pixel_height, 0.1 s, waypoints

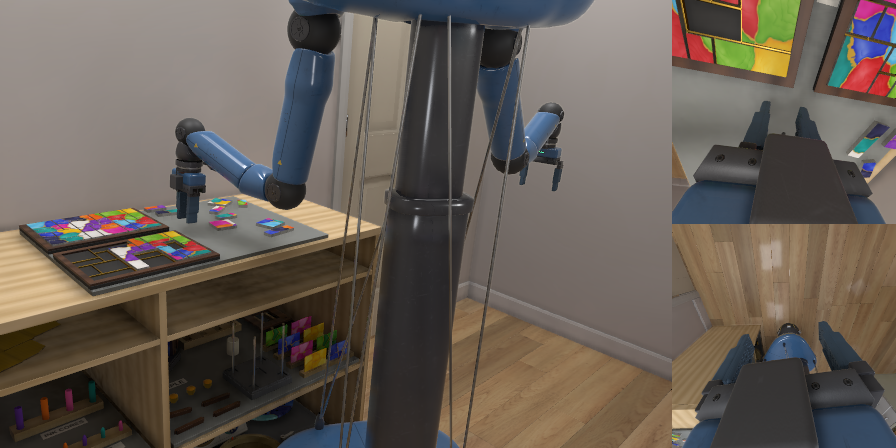R 682 401 1816, 0 100 0, 80 0 -60, 94. L -369 471 1472, -5 100 -4, -69 0 72, 39. Base. Camera 532, 2 30 95, 100 -6 0

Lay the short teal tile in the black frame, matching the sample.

R538183131500500500500 L214206059499500502500 B500500500
